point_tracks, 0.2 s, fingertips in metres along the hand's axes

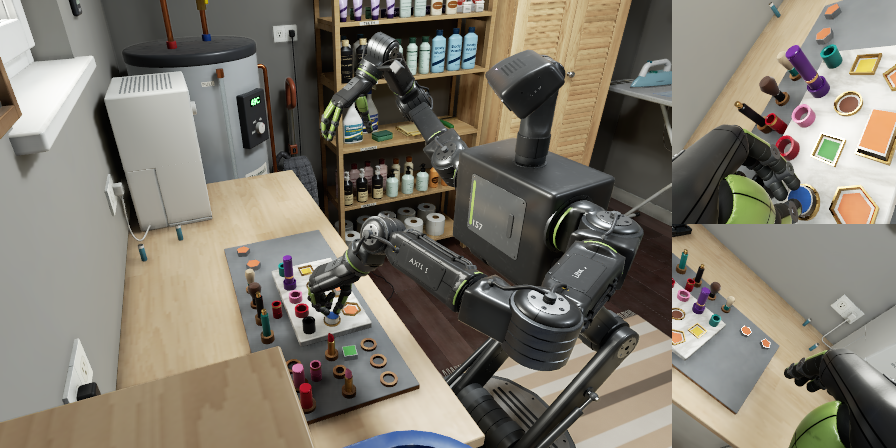R 36 -239 1189, 3 87 50, -91 23 -35, 96, tips 15 -12 123, 21 106 124, 4 106 125, -13 107 122, -28 104 102. L -8 172 935, 2 87 49, 96 11 -24, 5, tips 15 -37 124, 24 -58 125, 6 -56 125, -10 -40 66, -21 -39 59. Camera 674, -3 -87 -49
0: (347.9, 84.8, 1.129)
1: (368.3, 128.0, 1.209)
2: (328.4, 135.2, 1.169)
3 thumb: (0.015, -0.012, 0.123)
4 index: (0.021, 0.106, 0.124)
5 middle: (0.004, 0.106, 0.125)
6 ring: (-0.013, 0.107, 0.122)
7 little: (-0.028, 0.104, 0.102)
10: (329.2, 258.1, 0.877)
11: (336.8, 307.8, 0.932)
12: (325.2, 305.9, 0.938)
13 thumb: (0.015, -0.037, 0.124)
14 index: (0.024, -0.058, 0.125)
15 middle: (0.006, -0.056, 0.125)
16 ring: (-0.010, -0.040, 0.066)
17 little: (-0.021, -0.039, 0.059)

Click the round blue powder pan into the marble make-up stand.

0: (348.0, 84.8, 1.130)
1: (368.5, 127.9, 1.210)
2: (328.6, 135.2, 1.170)
10: (330.0, 258.6, 0.878)
11: (336.6, 308.1, 0.934)
12: (327.0, 306.6, 0.939)
13 thumb: (0.015, -0.041, 0.124)
14 index: (0.024, -0.054, 0.125)
15 middle: (0.006, -0.051, 0.125)
